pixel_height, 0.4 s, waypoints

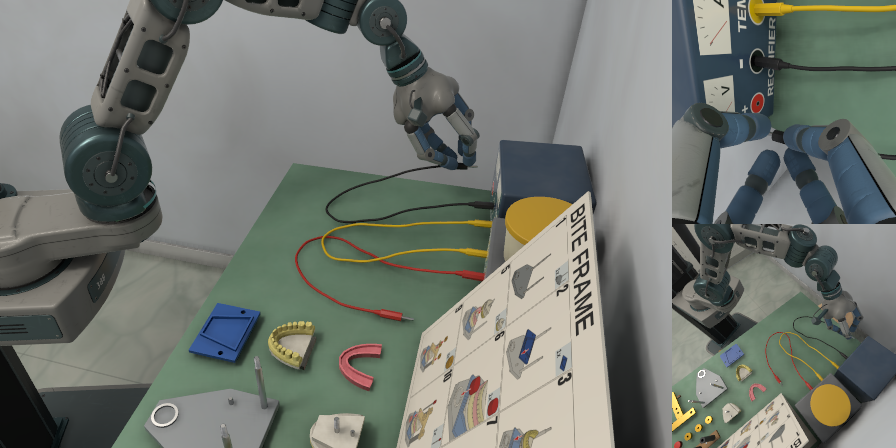R 188 514 830, 50 86 -7, -51 36 78, 23, tips 0 -29 158, 13 0 159, 0 13 159, -18 0 157. Base. Camera 607, -1 62 78, 100 2 0

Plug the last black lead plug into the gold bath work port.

R441198107492511502485t500500500i492500496m500493497r500500500 B500500500
